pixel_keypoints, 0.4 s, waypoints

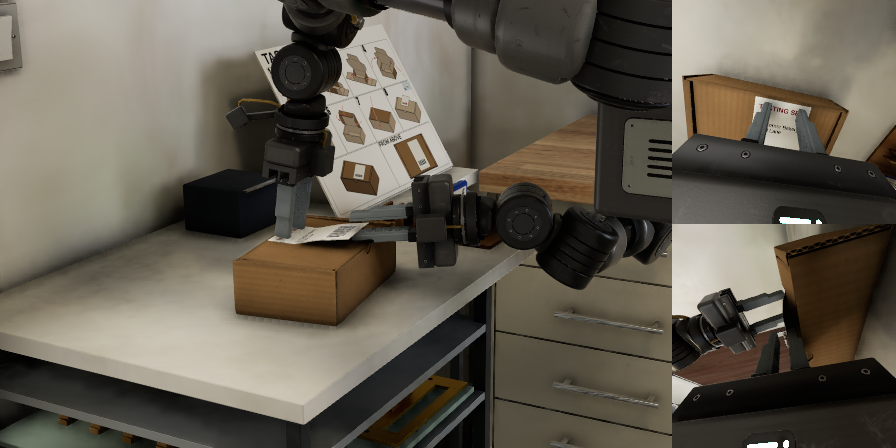R 32 1 1442, -98 6 20, 11 96 25, 14. L -59 0 1478, -11 94 33, 38 -27 89, 35. Camera 1403, -3 -96 -28

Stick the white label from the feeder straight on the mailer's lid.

R645462512551449511554492512 L462369501464490502445508499
